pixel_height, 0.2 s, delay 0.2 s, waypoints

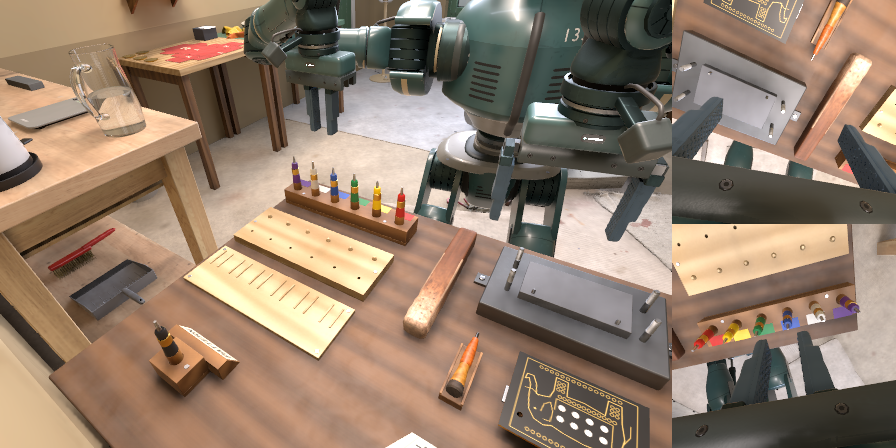R -34 251 613, 0 100 0, -82 0 57, 26. L 236 256 327, 0 100 0, -93 0 37, 110. Base. Camera 455, -3 61 79, 100 5 0

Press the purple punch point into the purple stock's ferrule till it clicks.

R324124205500500499500 L552216200 B499500500
